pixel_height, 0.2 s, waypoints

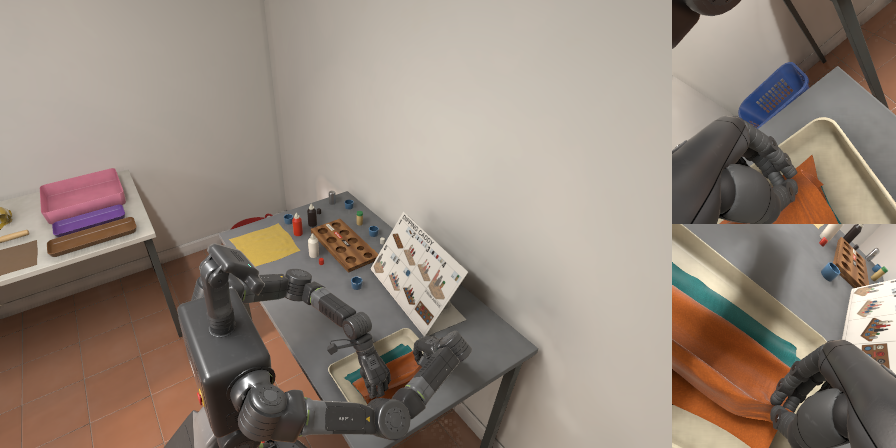R 261 1233 910, -1 100 1, -49 -2 87, 0, tips 15 43 122, 21 56 124, 4 56 124, -13 53 122, -28 54 109. L 81 1232 808, 1 100 -1, -49 2 87, 0, tips 17 -46 122, 21 -59 125, 4 -57 124, -13 -54 122, -27 -55 109. Base. Camera 1281, -1 58 81, 100 2 0

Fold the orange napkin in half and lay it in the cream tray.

R422364043t502510496i499493498m500498499r500500500l500500500 L371392043500500500500t500492497i500509497m499502499r500500500l500500500 B500500500
